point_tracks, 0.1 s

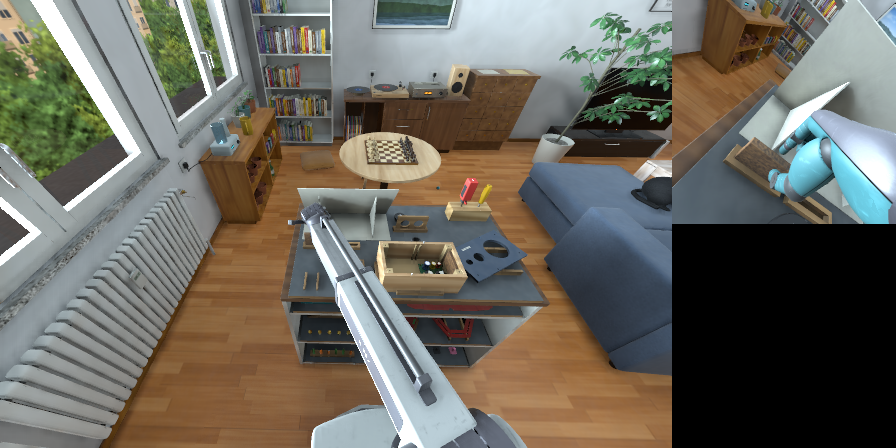R -89 37 1075, 1 73 68, 2 -68 73, 10, tips 15 27 122, 15 68 123, 6 36 87, -9 31 78, -18 32 70. Base. Camera 879, 0 -73 -69
0: (312.6, 210.5, 0.993)
1: (314.3, 234.1, 1.064)
2: (314.9, 229.2, 1.086)
3: (0.015, 0.027, 0.122)
4: (0.015, 0.068, 0.123)
5: (0.006, 0.036, 0.087)
6: (-0.009, 0.031, 0.078)
7: (-0.018, 0.032, 0.070)
base: (0.000, 0.000, 0.000)

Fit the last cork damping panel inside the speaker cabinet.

0: (312.6, 210.8, 0.994)
1: (314.4, 234.2, 1.066)
2: (314.9, 229.6, 1.086)
3: (0.015, 0.028, 0.122)
4: (0.015, 0.065, 0.123)
6: (-0.009, 0.031, 0.079)
7: (-0.017, 0.032, 0.070)
